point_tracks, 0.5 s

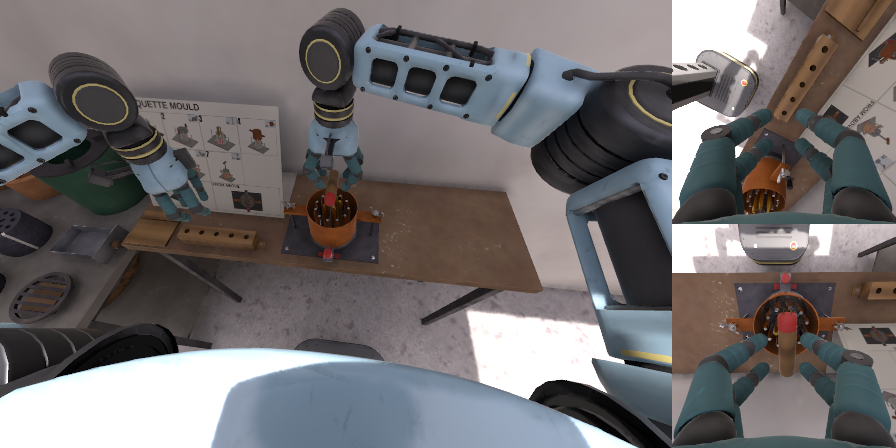R -5 -95 461, -1 53 85, -99 -10 5, 33, tips 18 -25 131, 19 25 131, -19 25 131, -19 -25 131. L -286 -37 452, 0 54 84, -40 -78 49, 24, tips 19 20 131, 19 -20 131, -19 -20 131, -19 20 131. Base. Head 7 57. Camera 1370, 0 -54 -84
0: (332.8, 124.2, 0.360)
1: (345.7, 178.1, 0.460)
2: (319.9, 175.8, 0.463)
3: (0.018, -0.025, 0.131)
4: (0.019, 0.025, 0.131)
5: (-0.019, 0.025, 0.131)
6: (-0.019, -0.025, 0.131)
10: (152.7, 158.3, 0.351)
11: (192.4, 196.9, 0.463)
12: (194.3, 212.8, 0.442)
13: (0.019, 0.020, 0.131)
14: (0.019, -0.020, 0.131)
15: (-0.019, -0.020, 0.131)
16: (-0.019, 0.020, 0.131)
base: (0.000, 0.000, 0.000)
head: (0.119, 1.002)

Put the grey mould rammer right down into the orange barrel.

0: (413.7, 131.4, 0.282)
1: (408.2, 194.4, 0.382)
2: (376.5, 191.5, 0.385)
3: (0.019, -0.025, 0.131)
10: (153.0, 158.2, 0.351)
11: (192.6, 196.8, 0.463)
12: (194.5, 212.8, 0.441)
13: (0.019, 0.021, 0.131)
15: (-0.019, -0.021, 0.131)
